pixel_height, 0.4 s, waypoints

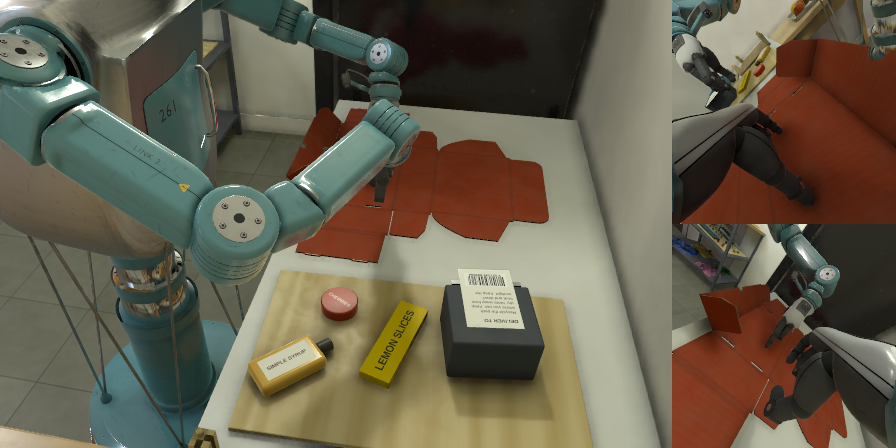R 77 584 830, 2 99 11, 17 -11 98, 25, tips 16 19 106, 16 75 107, 6 43 73. L 76 661 1011, 1 100 -1, 12 1 99, 66, tips 14 9 124, 14 -100 125, 6 -44 72. Base. Camera 675, 0 63 78, 100 1 0

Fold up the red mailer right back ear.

R400219028504503499501t500499500i500500500m500500501 L371170001500499501496t501496501i502500500m500500500 B500501500
